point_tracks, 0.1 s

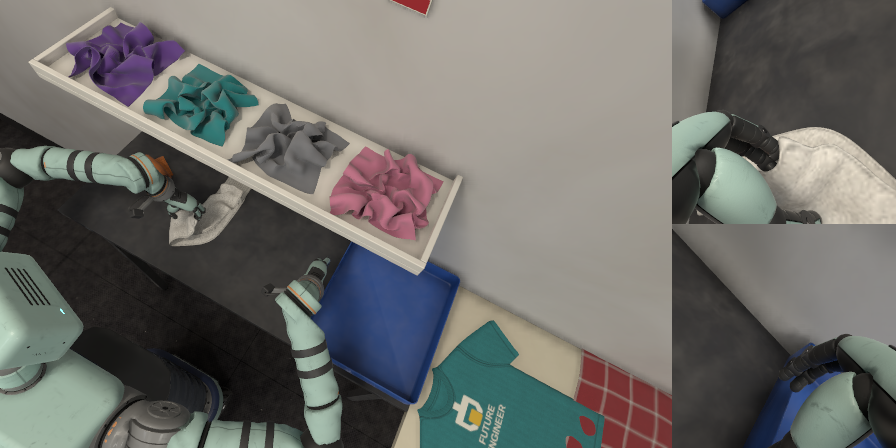R -54 138 905, -8 38 92, 46 -81 37, 68, tips 12 -1 105, 18 79 105, 3 79 105. L -408 -19 973, -33 44 84, -94 -6 -34, 38, tips 13 -14 104, 18 -65 105, 3 -64 105. Base. Camera 1776, 12 -45 -89
0: (314.8, 264.8, 0.794)
1: (304.8, 292.9, 0.889)
2: (321.7, 262.8, 0.921)
3: (0.012, -0.001, 0.105)
4: (0.018, 0.079, 0.105)
5: (0.003, 0.079, 0.105)
10: (183.5, 193.5, 0.873)
11: (172.8, 215.1, 0.964)
12: (195.8, 216.6, 0.983)
13: (0.013, -0.014, 0.104)
14: (0.018, -0.065, 0.105)
15: (0.003, -0.064, 0.105)
base: (0.000, 0.000, 0.000)

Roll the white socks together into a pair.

0: (314.5, 264.7, 0.794)
1: (304.7, 292.8, 0.888)
2: (321.6, 262.8, 0.921)
4: (0.018, 0.080, 0.105)
5: (0.003, 0.080, 0.105)
10: (172.8, 193.2, 0.868)
11: (168.3, 216.1, 0.965)
12: (193.3, 216.3, 0.980)
13: (0.013, -0.012, 0.104)
14: (0.018, -0.066, 0.105)
15: (0.003, -0.066, 0.105)
